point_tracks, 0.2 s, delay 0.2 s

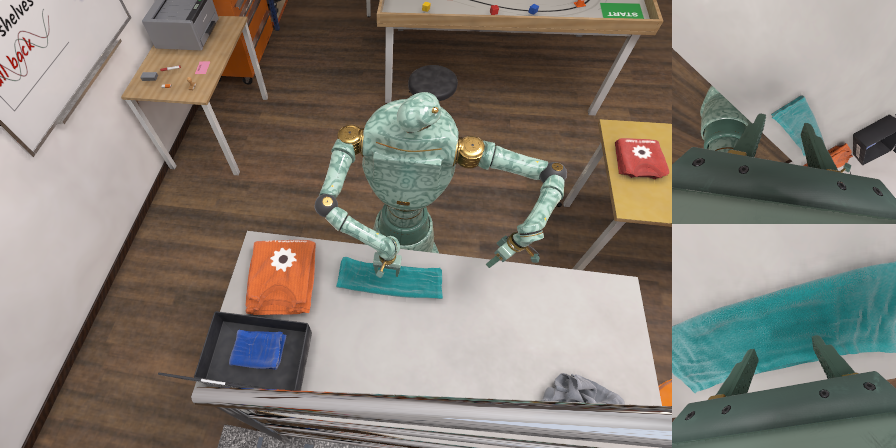R 218 205 1845, 8 56 83, -98 -12 18, 76. L 605 142 1655, -33 55 77, -73 37 -58, 50. Base. Camera 1766, -9 -53 -85
0: (386.5, 257.3, 1.746)
1: (397.2, 272.7, 1.837)
2: (374.8, 269.5, 1.853)
10: (513.0, 243.9, 1.563)
11: (488.1, 263.9, 1.635)
12: (497.5, 256.2, 1.676)
base: (0.000, 0.000, 0.000)

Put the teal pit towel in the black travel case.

0: (388.8, 257.3, 1.746)
1: (399.3, 272.8, 1.836)
2: (376.9, 269.7, 1.853)
10: (513.0, 243.8, 1.563)
11: (488.1, 263.9, 1.635)
12: (497.5, 256.1, 1.676)
